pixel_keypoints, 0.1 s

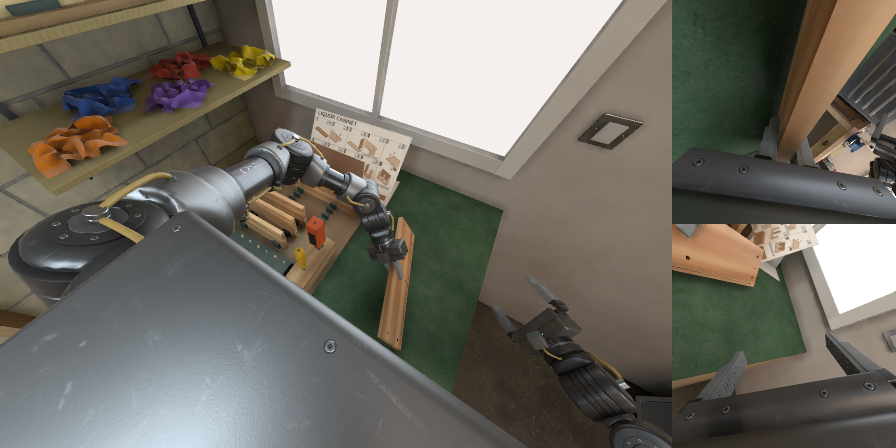R 457 187 577, -6 -57 82, 31 -79 -53, 110. L 195 165 720, 39 88 29, 77 -14 -62, 15. Base. Head 34 55. Camera 765, 0 -57 -82

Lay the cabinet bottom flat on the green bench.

R715676499 L547530508561576515556576502 B500500500
